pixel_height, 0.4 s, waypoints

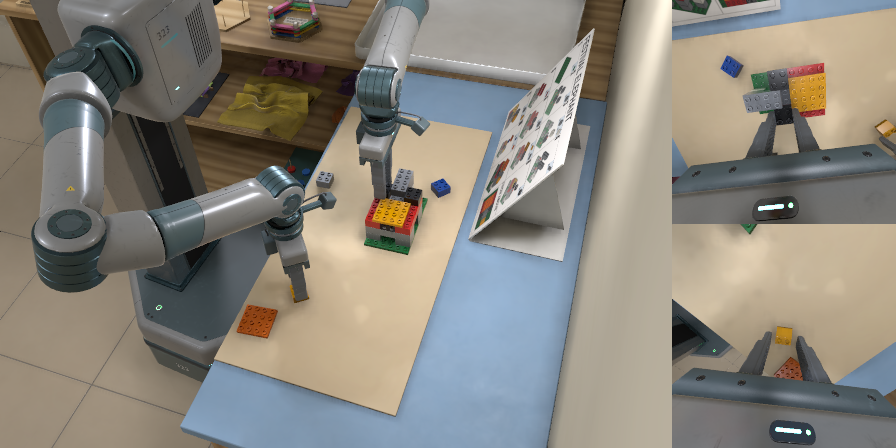R -167 1092 796, 0 100 0, 27 0 -96, 46. L 11 1048 1000, 0 100 0, -33 0 -94, 30. Camera 1142, -6 76 65, 100 8 0

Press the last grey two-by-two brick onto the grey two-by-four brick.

R296282049501500500500 L381183101500499500515
